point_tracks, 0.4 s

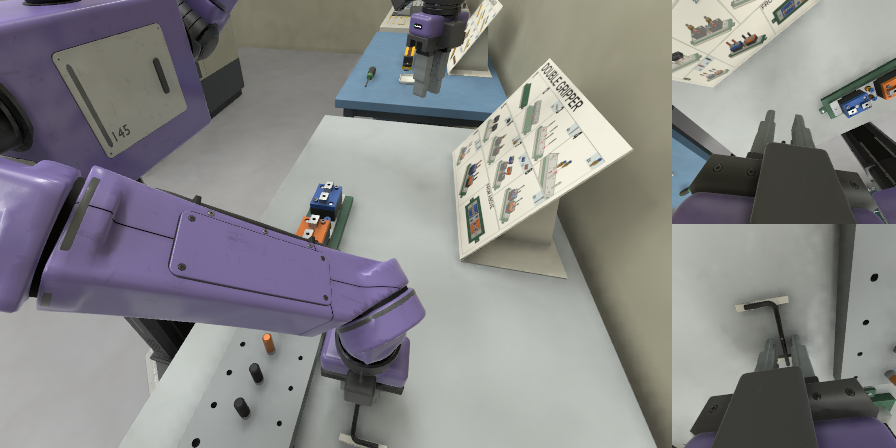R 34 226 430, 0 73 68, -97 -15 16, 22. L 178 -267 610, 1 74 68, -84 37 -39, 26. Base. Camera 471, 0 -73 -68
0: (365.3, 346.8, 0.348)
1: (374.8, 390.2, 0.427)
2: (344.5, 382.8, 0.434)
10: (439.4, 13.5, 0.529)
11: (417.2, 88.9, 0.601)
12: (434.4, 84.2, 0.619)
base: (0.000, 0.000, 0.000)

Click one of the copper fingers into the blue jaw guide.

0: (356.3, 323.2, 0.329)
1: (368.9, 370.9, 0.410)
2: (335.3, 368.1, 0.413)
